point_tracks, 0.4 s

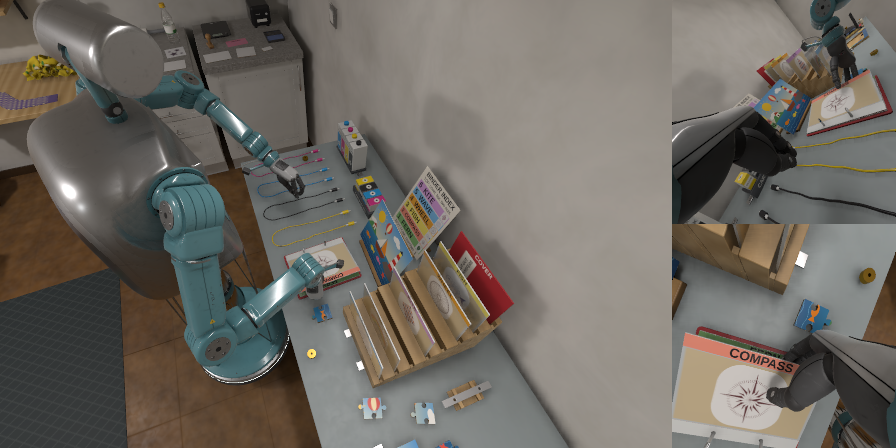R -57 175 1088, 3 -24 97, -4 97 24, 27, tips 15 26 124, 21 67 126, 4 68 124. L -141 -107 1194, 31 71 63, -80 -16 58, 0, tips 14 -40 124, 21 -48 125, 4 -49 125. Base. Camera 1020, 1 -59 -80
0: (314.3, 292.5, 0.972)
1: (317.8, 269.5, 1.082)
2: (317.5, 282.8, 1.094)
3: (0.015, 0.026, 0.124)
4: (0.021, 0.067, 0.126)
5: (0.004, 0.068, 0.124)
10: (282.2, 166.1, 1.118)
11: (293.8, 192.9, 1.200)
12: (297.9, 193.5, 1.189)
13: (0.014, -0.040, 0.124)
14: (0.021, -0.048, 0.125)
15: (0.004, -0.049, 0.125)
base: (0.000, 0.000, 0.000)

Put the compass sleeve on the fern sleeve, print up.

0: (319.6, 296.1, 0.934)
1: (322.4, 274.8, 1.049)
2: (322.3, 288.9, 1.056)
5: (0.004, 0.068, 0.125)
10: (282.2, 166.1, 1.118)
11: (293.8, 193.0, 1.200)
12: (297.9, 193.6, 1.188)
13: (0.015, -0.043, 0.123)
14: (0.021, -0.049, 0.125)
15: (0.004, -0.049, 0.126)
